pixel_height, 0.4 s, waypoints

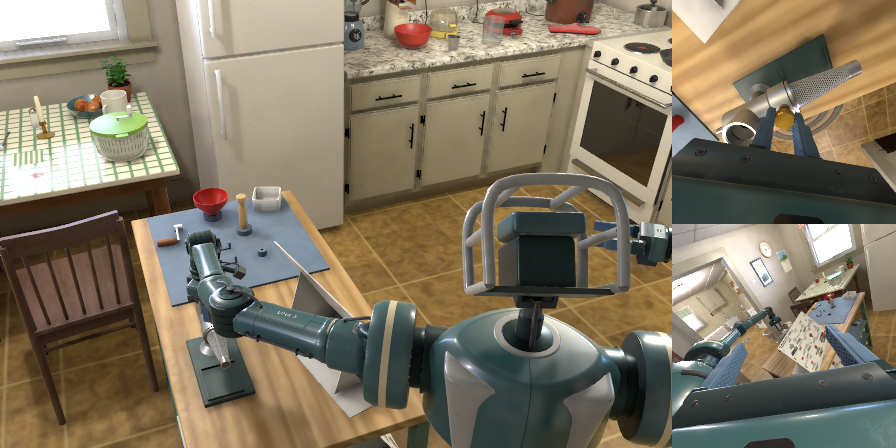R 520 718 1080, -91 7 41, 42 28 86, 110. L -314 1063 1243, 0 100 0, -31 0 -95, 24. Base. Camera 1248, 0 54 84, 100 0 0

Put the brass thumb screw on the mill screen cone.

R598232529 L212312185501573499476 B500500500
